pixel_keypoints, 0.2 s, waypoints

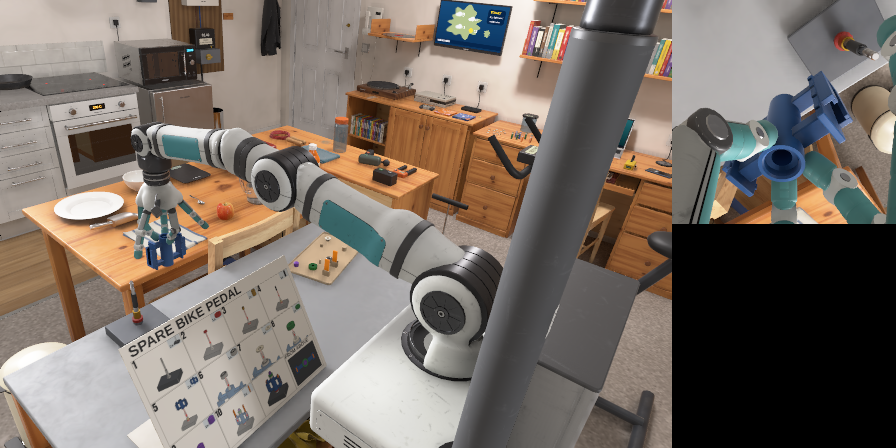R -431 30 1155, -7 88 48, -78 -34 52, 24, tips 0 -21 147, 89 -29 145, 12 15 147, -12 17 148, -100 -32 140. Base. Camera 1721, 7 -88 -47

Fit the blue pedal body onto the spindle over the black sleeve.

R323452499332519503326513496t499512494i500500500m494495497r508489493l500500500 B501548501
